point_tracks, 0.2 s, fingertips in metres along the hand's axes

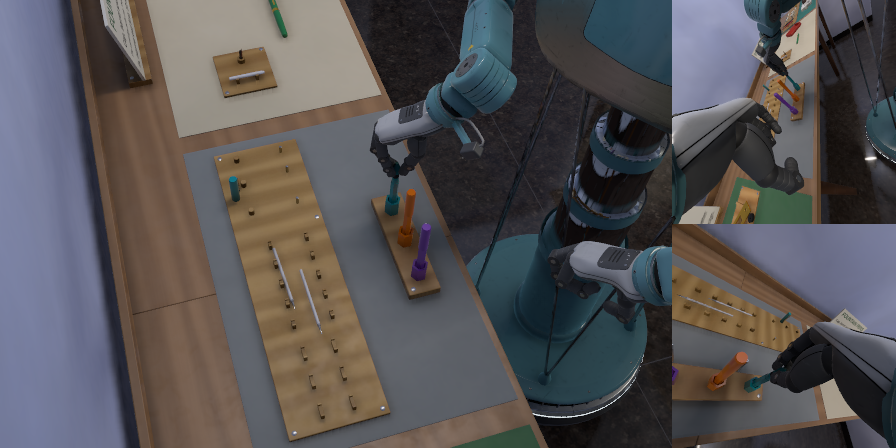R 95 -89 1249, -1 58 82, -98 -17 11, 2, tips 15 36 124, 22 53 126, 4 53 124. L 320 96 1022, 0 58 82, 78 51 -35, 29, tips 16 -17 107, 16 -77 108, 6 -44 75. Base. Camera 1097, 0 -57 -82
0: (401.2, 113.8, 1.151)
1: (402.3, 167.7, 1.248)
2: (388.7, 165.4, 1.250)
3 thumb: (0.015, 0.036, 0.124)
4 index: (0.022, 0.053, 0.126)
5 middle: (0.004, 0.053, 0.124)
10: (611.2, 246.0, 0.923)
11: (601.4, 308.0, 1.013)
12: (567.4, 287.4, 1.030)
13 thumb: (0.016, -0.017, 0.107)
14 index: (0.016, -0.077, 0.108)
15 middle: (0.006, -0.044, 0.075)
base: (0.000, 0.000, 0.000)

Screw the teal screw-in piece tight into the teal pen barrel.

0: (401.2, 114.3, 1.150)
1: (401.9, 167.7, 1.248)
2: (389.2, 166.4, 1.249)
3 thumb: (0.015, 0.035, 0.124)
4 index: (0.022, 0.054, 0.126)
5 middle: (0.004, 0.054, 0.124)
10: (611.1, 245.9, 0.923)
11: (601.4, 308.1, 1.013)
12: (567.1, 287.3, 1.030)
13 thumb: (0.015, -0.016, 0.107)
15 middle: (0.006, -0.044, 0.074)
base: (0.000, 0.000, 0.001)
